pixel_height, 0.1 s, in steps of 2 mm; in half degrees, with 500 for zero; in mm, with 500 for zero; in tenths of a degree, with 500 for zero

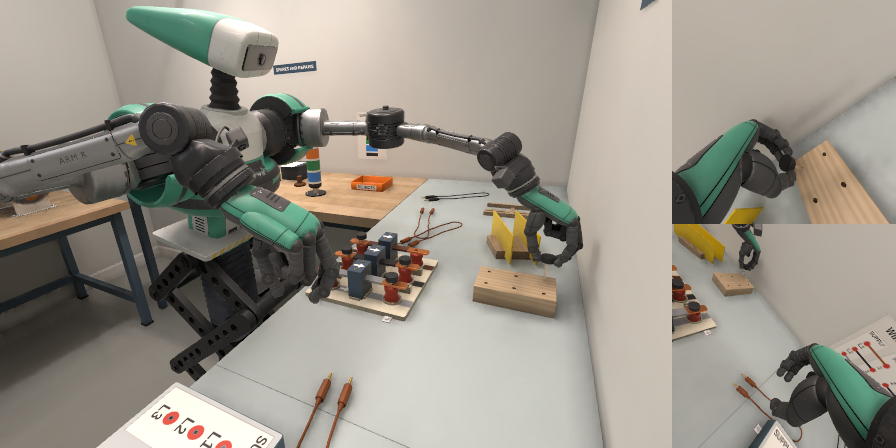R -63 226 382, -1 100 1, 99 1 -15, 32, tips 15 23 124, 24 71 125, 7 71 126, -10 40 66, -22 39 59. L 386 328 617, 0 100 0, -87 0 49, 19, tips 15 -30 124, 24 -64 125, 6 -64 125, -9 -40 61, -21 -40 55. Base. Camera 1216, -2 36 93, 100 6 0

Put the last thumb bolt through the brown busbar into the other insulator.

R295286495500500500501t500499500i500500500m500500500r500500500l501500500 L545239461500500500485t501488497i499507498m500504499r500500497l500500498 B500500500
